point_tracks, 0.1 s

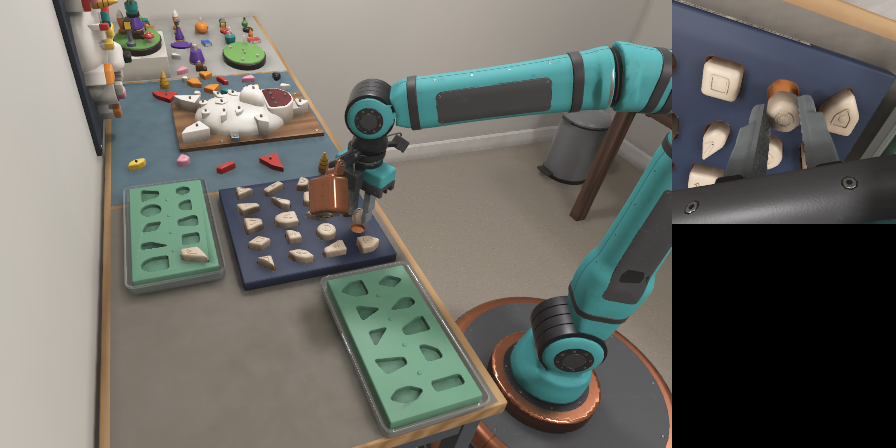R 48 -24 992, -6 77 64, 76 45 -47, 24. Base. Camera 673, 6 -77 -64
0: (364.6, 159.9, 0.915)
1: (350.3, 206.1, 1.002)
2: (367.6, 215.8, 0.981)
base: (0.000, 0.000, 0.000)

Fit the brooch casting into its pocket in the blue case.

0: (363.4, 170.2, 0.930)
1: (353.8, 217.5, 1.011)
2: (361.6, 222.0, 1.001)
